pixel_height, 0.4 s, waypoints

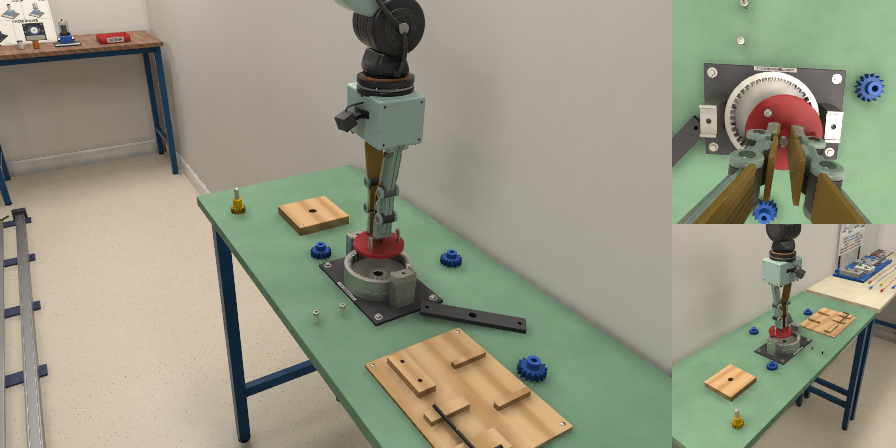R 78 456 853, 0 100 1, -40 -1 92, 11. Base. Camera 575, 0 47 88, 100 0 0

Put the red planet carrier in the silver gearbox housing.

R378225114498500500489 B500500500
